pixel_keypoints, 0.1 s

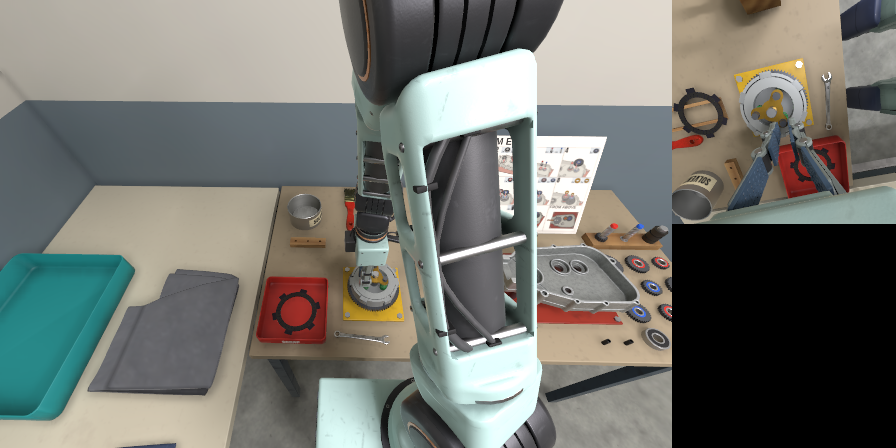R 69 127 715, 0 63 77, 3 77 -63, 16. Base. Camera 752, 0 -63 -77

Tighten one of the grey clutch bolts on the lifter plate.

R531536497524571492530585501 B500500500
